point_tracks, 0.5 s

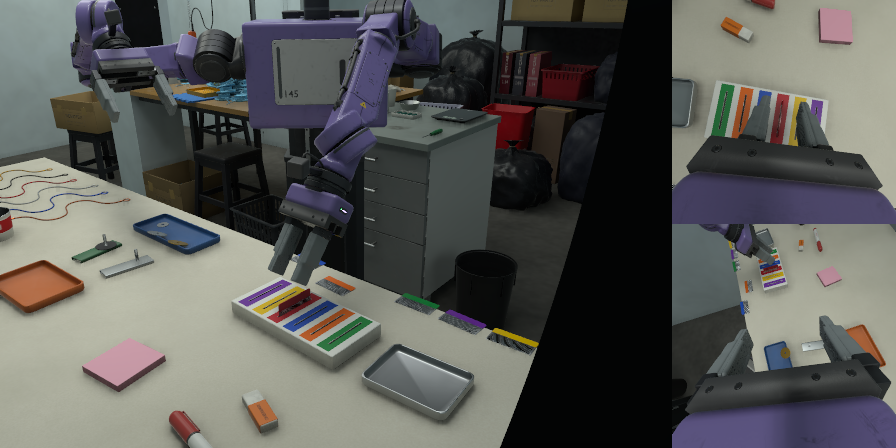R -342 -204 962, 49 83 -27, -75 24 -61, 94. L -67 68 789, -39 91 -10, -74 -25 63, 38. Camera 461, -2 -92 -39
0: (116.8, 57.2, 0.994)
1: (172.4, 104.4, 0.997)
2: (110.0, 111.7, 0.927)
10: (321.4, 194.5, 0.801)
11: (275.4, 263.5, 0.808)
12: (302.9, 275.7, 0.771)

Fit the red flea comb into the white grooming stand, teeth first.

0: (117.1, 56.9, 0.995)
1: (172.7, 104.1, 0.997)
2: (110.3, 111.4, 0.928)
10: (336.0, 153.5, 0.803)
11: (290.0, 222.6, 0.810)
12: (318.0, 232.9, 0.773)
